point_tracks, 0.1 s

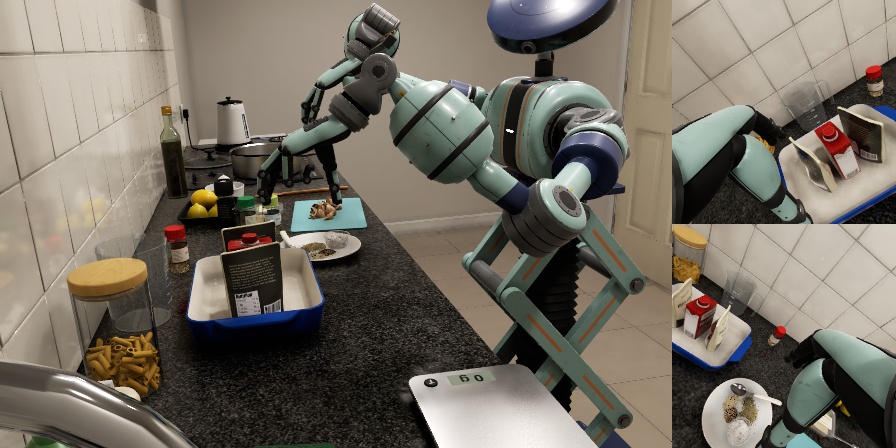R 1 -213 1234, 5 95 30, -99 10 -14, 96, tips 15 -12 123, 21 106 124, 4 106 125, -13 107 122. L -53 -44 923, -7 93 37, 99 2 14, 96, tips 15 8 124, 24 -102 125, 6 -102 125, -10 -40 66. Camera 452, -5 -95 -29
0: (332.5, 62.6, 1.198)
1: (362.6, 119.7, 1.242)
2: (308.2, 123.8, 1.225)
3: (0.015, -0.012, 0.123)
4: (0.021, 0.106, 0.124)
5: (0.004, 0.106, 0.125)
6: (-0.013, 0.107, 0.122)
10: (305.0, 119.2, 0.878)
11: (337.5, 195.9, 0.931)
12: (264.1, 193.9, 0.915)
13: (0.015, 0.008, 0.124)
14: (0.024, -0.102, 0.125)
15: (0.006, -0.102, 0.125)
16: (-0.010, -0.040, 0.066)

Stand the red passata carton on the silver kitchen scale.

0: (332.3, 62.7, 1.198)
1: (362.4, 119.7, 1.242)
2: (308.1, 123.9, 1.225)
10: (274.7, 126.1, 0.914)
11: (311.4, 198.7, 0.963)
12: (239.9, 200.7, 0.946)
14: (0.024, -0.103, 0.125)
